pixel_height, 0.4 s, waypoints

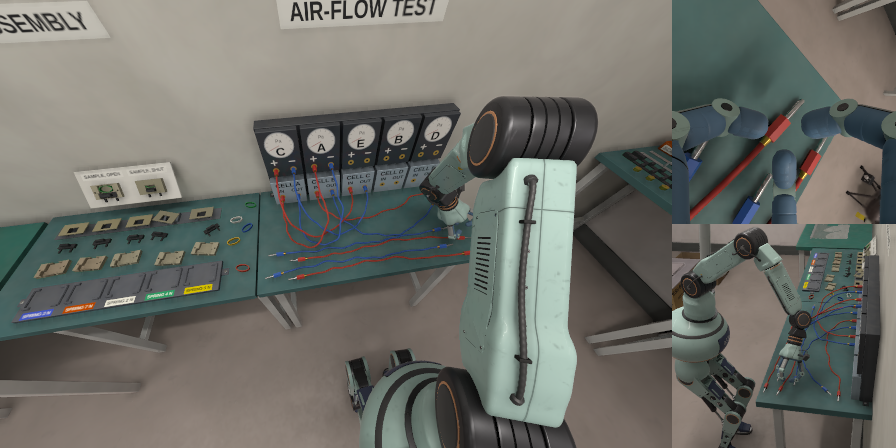R 443 646 455, 62 78 -5, 32 -31 -90, 27, tips 0 -21 133, 19 11 133, -19 11 132. Base. Head -10 54. Camera 693, 0 81 59, 100 0 0

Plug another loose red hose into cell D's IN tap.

R461235017502483501490t500503499i496498499m504498498 B500500500 E499499
